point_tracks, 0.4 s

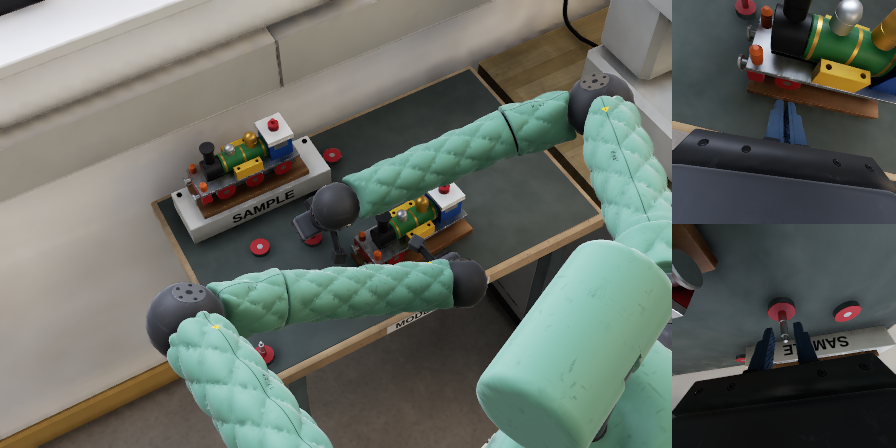R -48 4 1852, -23 17 96, -84 45 -28, 27. L 147 91 1778, -35 -6 93, 84 -45 29, 4. Base. Camera 1552, -4 -59 -81
0: (324.3, 214.5, 1.737)
1: (321.2, 219.8, 1.859)
2: (301.6, 230.3, 1.846)
10: (438.1, 276.4, 1.666)
11: (415.0, 266.8, 1.782)
12: (405.0, 272.5, 1.775)
base: (0.000, 0.000, 0.000)

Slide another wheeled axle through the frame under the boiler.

0: (324.3, 217.2, 1.745)
1: (321.2, 222.4, 1.866)
2: (301.6, 232.8, 1.853)
10: (438.2, 276.4, 1.666)
11: (415.7, 266.4, 1.782)
12: (404.4, 272.9, 1.774)
